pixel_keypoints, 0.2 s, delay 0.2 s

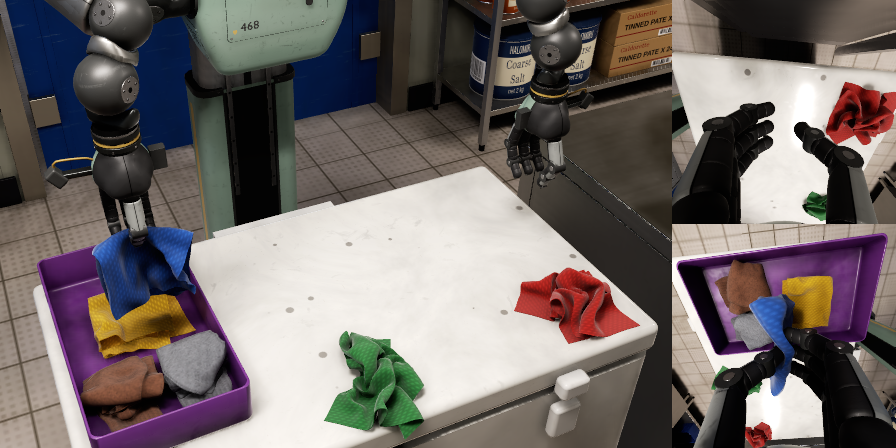R -277 14 1158, 0 79 61, -40 -56 72, 2, tips 0 -7 142, 23 8 145, 0 13 146, -23 10 145. L 339 -88 1425, 1 79 61, 42 55 -72, 23, tips 0 21 145, 23 -19 146, 0 -19 146, -23 -20 147. Base. Camera 1780, 0 -80 -60

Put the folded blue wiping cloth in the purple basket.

R276441510291551511288540508t500504498i500500499m500494498r500499500 L707329500706432499689411501t500500500i500499500m500500500r500499500 B500500500
